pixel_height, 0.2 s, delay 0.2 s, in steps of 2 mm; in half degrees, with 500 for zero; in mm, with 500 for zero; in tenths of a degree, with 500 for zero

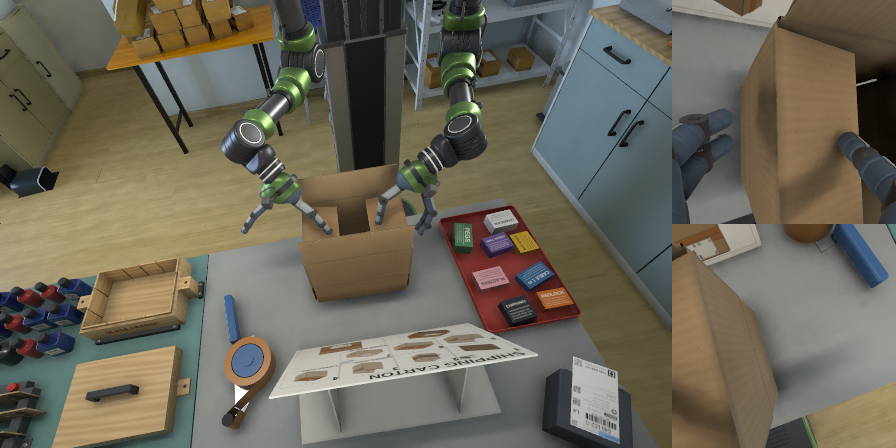R -189 652 479, -4 90 -42, -99 1 13, 126, tips 0 -103 127, 12 102 129, -12 103 128. L 86 653 490, -33 84 -44, -94 -35 4, 85, tips 0 53 145, 12 -49 147, -12 -49 147. Base. Camera 1611, -8 79 61, 99 11 0

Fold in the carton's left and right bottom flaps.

R281225497500500501500t500498498i500501499m500500500 L406211498500500499498t500497500i500500500m500500500 B500500500
